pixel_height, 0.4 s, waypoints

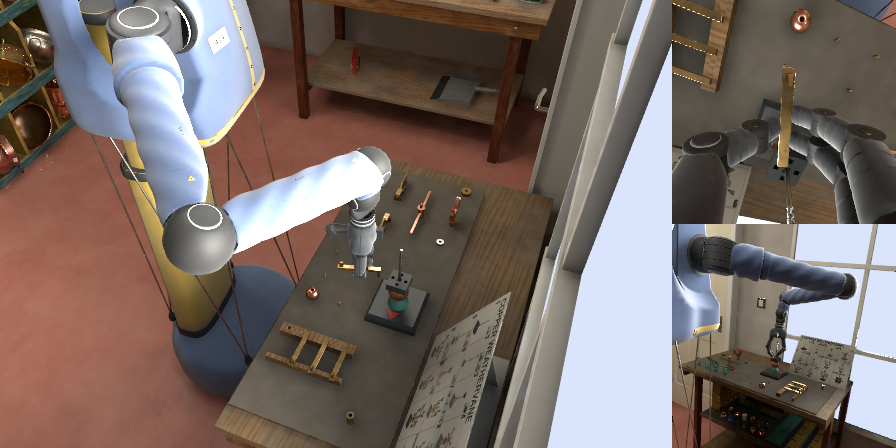R 31 1224 1038, 0 100 5, 12 -5 99, 6, tips 0 -14 176, 15 15 177, -15 15 177. Base. Camera 1413, -2 72 70, 100 3 0

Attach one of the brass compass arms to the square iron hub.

R376262179501528500494t500522489i500483493m500484493 B500500500
